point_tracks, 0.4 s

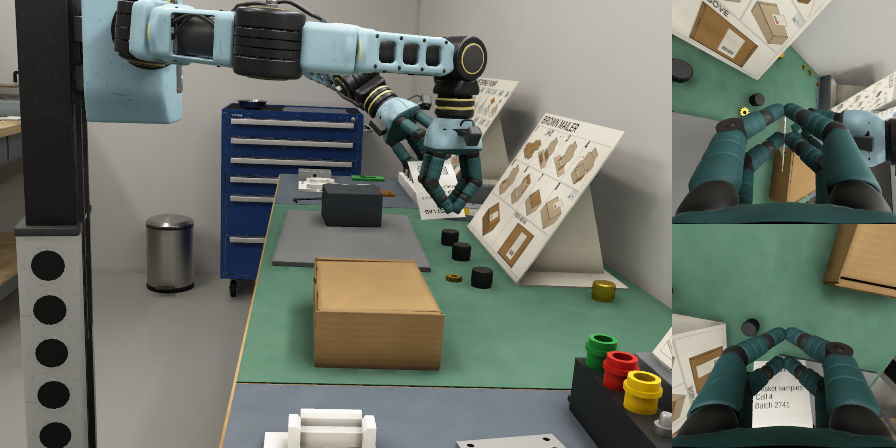R 178 -34 1133, -2 97 22, -98 3 -21, 0, tips 19 -5 131, 19 8 130, -19 6 130, -19 -7 130. L 170 -111 1235, 60 71 -38, 17 -57 -80, 0, tips 19 7 131, 19 -7 130, -19 -6 131, -19 7 130. Base. Camera 357, 4 -97 -22
0: (452.6, 124.8, 1.106)
1: (454.4, 201.3, 1.135)
2: (442.4, 201.6, 1.130)
3: (0.019, -0.005, 0.131)
4: (0.019, 0.008, 0.130)
5: (-0.019, 0.006, 0.130)
6: (-0.019, -0.007, 0.130)
10: (390.1, 112.8, 1.280)
11: (435.8, 154.4, 1.227)
12: (432.5, 161.9, 1.243)
13: (0.019, 0.007, 0.131)
14: (0.019, -0.007, 0.130)
15: (-0.019, -0.006, 0.131)
16: (-0.019, 0.007, 0.130)
base: (0.000, 0.000, 0.000)

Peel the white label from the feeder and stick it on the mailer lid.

0: (452.1, 124.6, 1.105)
1: (454.0, 201.2, 1.134)
2: (441.9, 201.5, 1.130)
3: (0.019, -0.003, 0.130)
4: (0.019, 0.004, 0.129)
5: (-0.019, 0.003, 0.129)
6: (-0.019, -0.004, 0.129)
10: (389.6, 112.5, 1.279)
11: (435.3, 154.2, 1.226)
12: (432.0, 161.7, 1.242)
13: (0.019, 0.005, 0.129)
14: (0.019, -0.004, 0.129)
15: (-0.019, -0.003, 0.129)
16: (-0.019, 0.005, 0.129)
base: (-0.006, -0.012, -0.011)
